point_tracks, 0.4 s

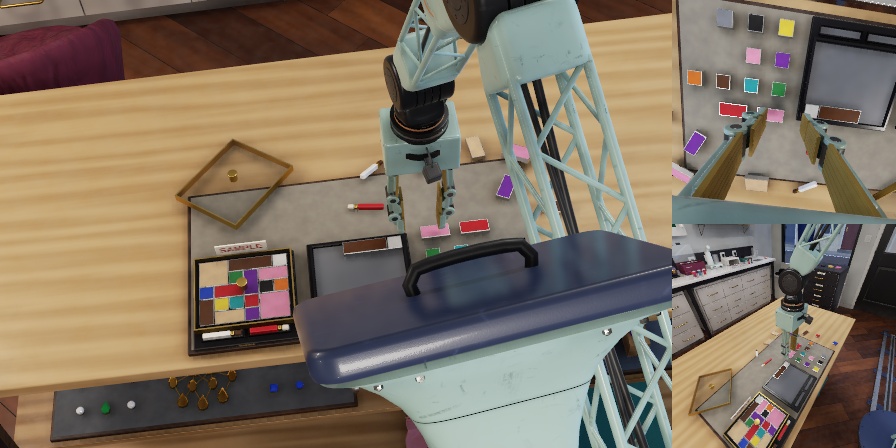R 146 -15 1768, 7 59 80, -99 11 1, 57. Base. Camera 2301, -8 -59 -80
0: (419.0, 170.5, 1.672)
1: (441.7, 212.1, 1.768)
2: (397.5, 217.0, 1.768)
base: (0.000, 0.000, 0.000)

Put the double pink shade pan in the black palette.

0: (433.8, 174.1, 1.689)
1: (456.2, 214.9, 1.785)
2: (412.4, 220.1, 1.786)
